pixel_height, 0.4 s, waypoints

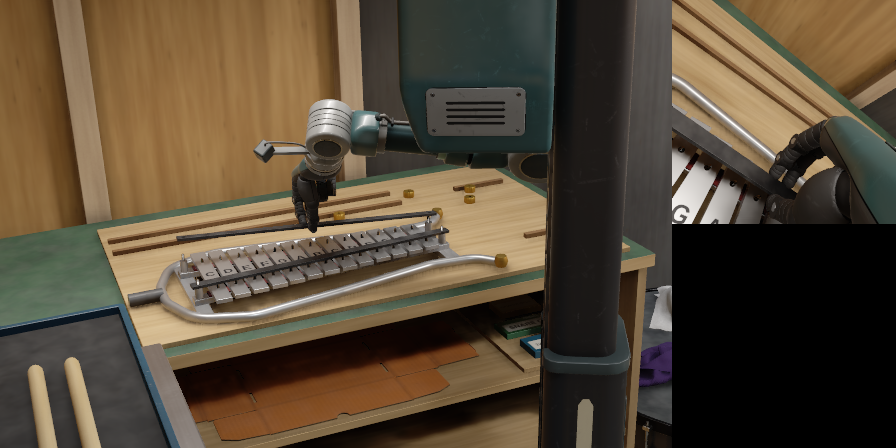R -75 610 1570, 0 100 4, -28 -4 96, 11, tips 14 34 124, 24 61 125, 6 61 125, -10 43 56, -22 42 51. Base. Camera 692, -2 37 93, 100 5 0

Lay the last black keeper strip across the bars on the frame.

R308222080502500495489t501514495i499493498m500492497r500500500l501500501 B500500500
